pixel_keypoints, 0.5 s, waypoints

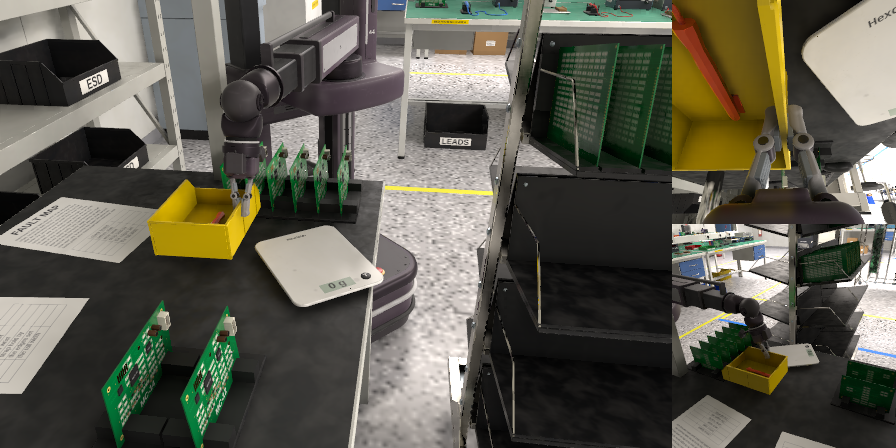R -175 -26 969, -4 98 18, 99 7 -12, 2. Camera 548, 0 -87 -49

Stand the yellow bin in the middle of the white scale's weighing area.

R477392463471492464481493464
